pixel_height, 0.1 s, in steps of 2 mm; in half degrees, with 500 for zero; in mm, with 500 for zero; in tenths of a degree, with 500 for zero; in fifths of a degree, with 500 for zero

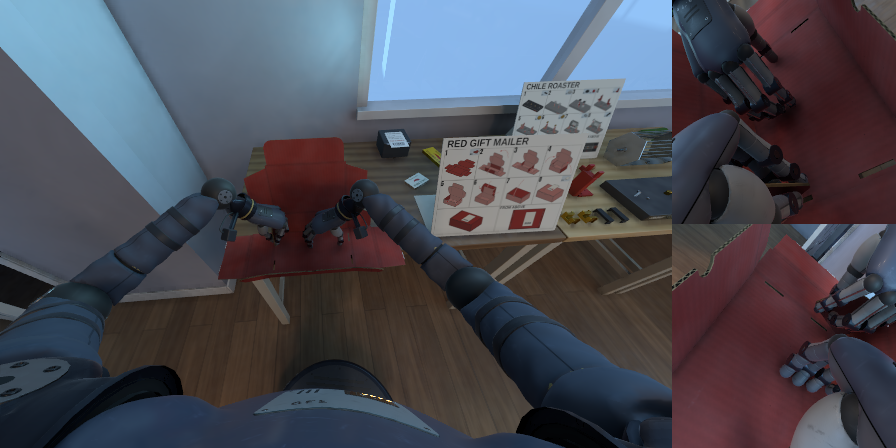R -35 587 388, -1 100 1, -100 -1 -5, 75, tips 14 2 124, 21 92 125, 4 92 125, -12 93 121, -27 92 108. L -184 565 390, -10 99 4, -97 -9 -22, 0, tips 15 -37 124, 26 -48 125, 4 -50 124, -13 -51 121, -27 -50 109. Base. Head 5 52. Camera 1404, 0 78 62, 100 0 0

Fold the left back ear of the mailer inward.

R325245400498500495509t499499500i500501500m499516501r500500500l500501499 L277243409507494502500t504475489i493514493m500503499r501502499l499501500 B500500500
